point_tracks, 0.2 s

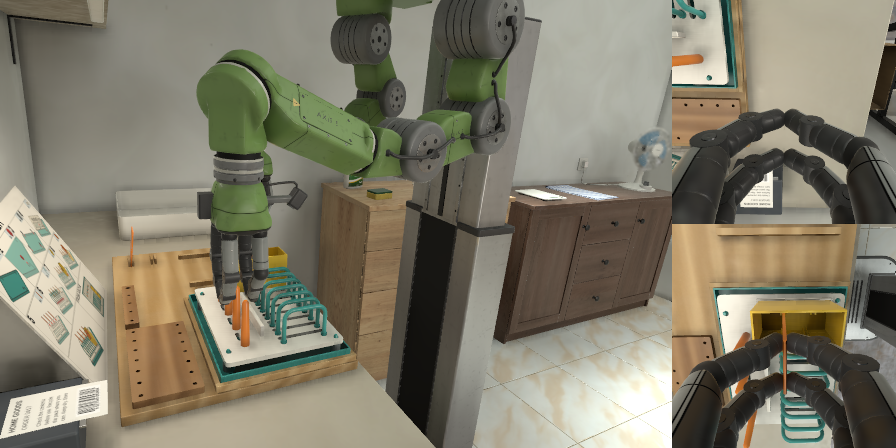R -185 -13 951, -6 96 29, 89 -9 46, 0, tips 19 -6 146, 18 8 146, -18 7 146, -18 -6 146. L -129 88 584, -7 96 29, 44 29 -85, 0, tips 19 6 146, 18 -7 146, -18 -6 146, -18 7 146. Base. Camera 1274, 7 -96 -28
0: (248.7, 161.1, 0.916)
1: (244.1, 217.2, 0.947)
2: (253.2, 216.4, 0.956)
3: (0.019, -0.006, 0.146)
4: (0.018, 0.008, 0.146)
5: (-0.018, 0.007, 0.146)
6: (-0.018, -0.006, 0.146)
10: (238.0, 201.6, 0.550)
11: (239.2, 293.0, 0.576)
12: (235.3, 286.7, 0.593)
13: (0.019, 0.006, 0.146)
14: (0.018, -0.007, 0.146)
15: (-0.018, -0.006, 0.146)
16: (-0.018, 0.007, 0.146)
base: (0.000, 0.000, 0.000)

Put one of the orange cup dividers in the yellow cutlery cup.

0: (248.4, 171.9, 0.923)
1: (243.7, 227.2, 0.953)
2: (253.0, 226.3, 0.962)
3: (0.019, 0.007, 0.140)
4: (0.018, -0.008, 0.138)
5: (-0.018, -0.009, 0.138)
6: (-0.018, 0.009, 0.138)
10: (237.8, 201.7, 0.550)
11: (239.0, 293.1, 0.576)
12: (235.2, 286.8, 0.593)
13: (0.019, 0.004, 0.145)
14: (0.018, -0.004, 0.145)
15: (-0.018, -0.003, 0.144)
16: (-0.018, 0.003, 0.145)
